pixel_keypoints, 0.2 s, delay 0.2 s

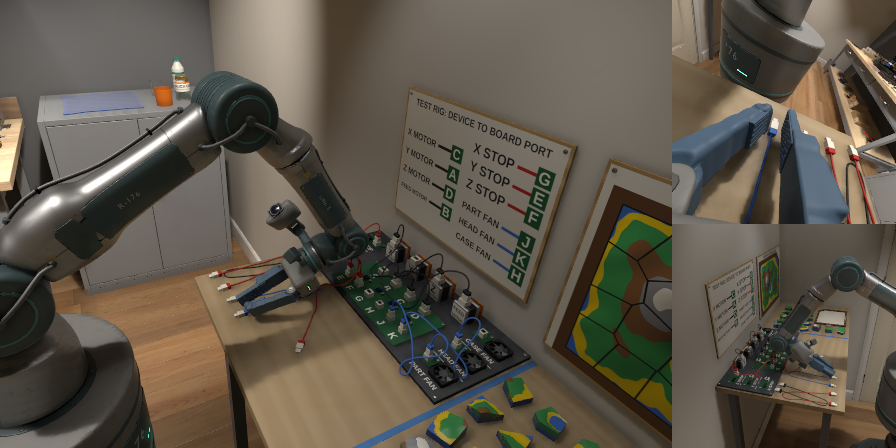R -187 157 916, -84 52 -12, -47 -61 64, 16. Base. Camera 628, 5 -87 -49

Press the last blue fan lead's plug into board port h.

R456572503410628503404609503 B500500500
